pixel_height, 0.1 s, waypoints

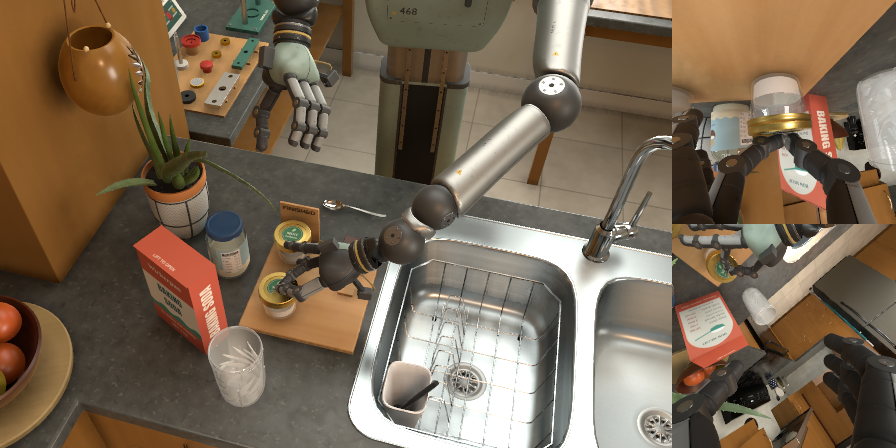R -79 687 798, -8 64 -77, 71 -50 -49, 84, tips 0 -52 145, 23 50 147, 0 50 147, -23 50 147. L -85 975 734, -85 53 1, -12 -18 -98, 0, tips 0 9 145, 23 -87 141, 0 -5 146, -23 -89 140. Base. Camera 1062, 0 74 67, 100 0 0

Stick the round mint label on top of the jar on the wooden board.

R282139374501500500501t500500500i500500500m500501500r500500500 L286284086502500499500t500497499i500501501m500503499r500498498 B500500500
